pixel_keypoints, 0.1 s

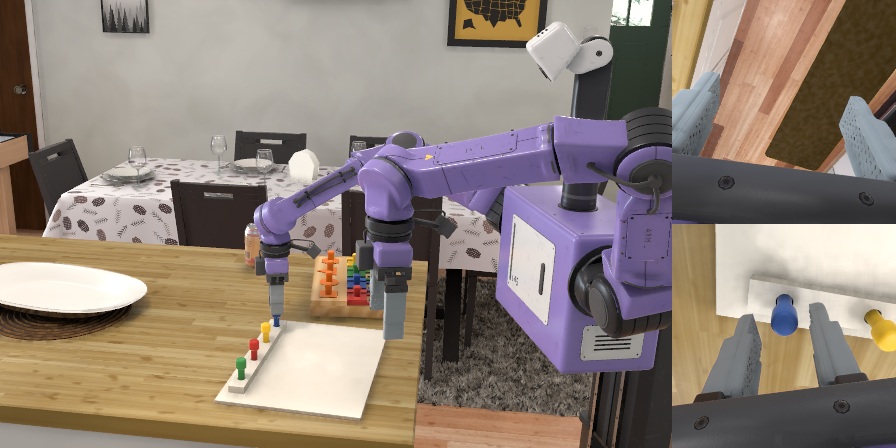R -137 185 1729, -2 96 29, 16 29 -94, 39. L 74 135 1117, -2 96 29, 13 29 -95, 94. Base. Camera 757, 2 -96 -29

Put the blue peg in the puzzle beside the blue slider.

R439555503439620502441636503 L552520500 B500500500
